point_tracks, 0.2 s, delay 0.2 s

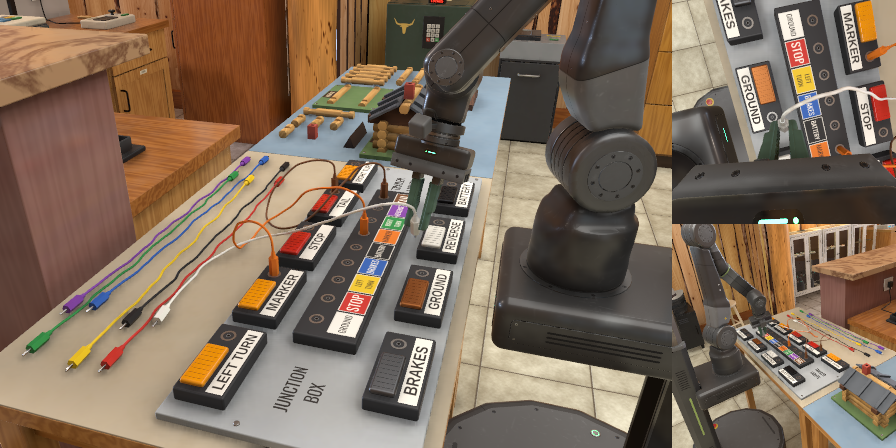R 124 -6 904, -20 95 25, -89 -29 35, 12. Base. Camera 532, 0 -89 -46
0: (435.9, 141.4, 0.874)
1: (426.3, 221.8, 0.899)
2: (406.6, 215.9, 0.910)
base: (0.000, 0.000, 0.000)

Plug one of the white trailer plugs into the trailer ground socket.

0: (447.0, 158.9, 0.917)
1: (430.8, 234.7, 0.904)
2: (418.5, 231.4, 0.912)
